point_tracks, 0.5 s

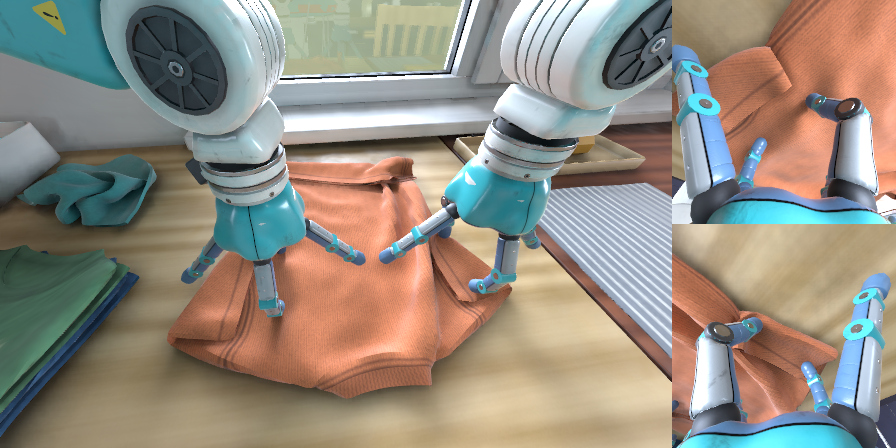R 153 37 295, 0 71 70, 13 70 -70, 66, tips 0 -39 123, 92 0 112, 0 40 124, -95 0 110. L -68 57 282, 0 71 71, -13 -70 70, 65, tips 0 39 123, 95 0 109, 0 -39 123, -95 0 109. Base. Head -8 45. Camera 254, 0 -71 -71
0: (508.9, 168.3, 0.211)
1: (443.5, 228.4, 0.325)
2: (478.2, 283.8, 0.265)
3: (0.000, -0.039, 0.123)
4: (0.092, 0.000, 0.112)
5: (0.000, 0.040, 0.124)
6: (-0.095, 0.000, 0.110)
10: (253.0, 188.9, 0.198)
11: (278.7, 243.9, 0.312)
12: (275.7, 305.7, 0.252)
13: (0.000, 0.039, 0.123)
14: (0.095, 0.000, 0.109)
15: (0.000, -0.039, 0.123)
16: (-0.095, 0.000, 0.109)
base: (0.000, 0.000, 0.000)
head: (-0.140, 0.785)

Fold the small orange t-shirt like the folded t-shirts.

0: (506.7, 171.2, 0.213)
1: (442.4, 229.6, 0.328)
2: (476.9, 285.5, 0.267)
3: (0.000, -0.040, 0.123)
4: (0.096, 0.000, 0.108)
5: (0.000, 0.040, 0.122)
6: (-0.097, 0.000, 0.108)
10: (253.6, 191.6, 0.199)
11: (279.0, 244.8, 0.315)
12: (276.1, 308.0, 0.253)
13: (0.000, 0.040, 0.123)
14: (0.097, 0.000, 0.108)
15: (0.000, -0.040, 0.123)
16: (-0.096, 0.000, 0.108)
head: (-0.142, 0.783)
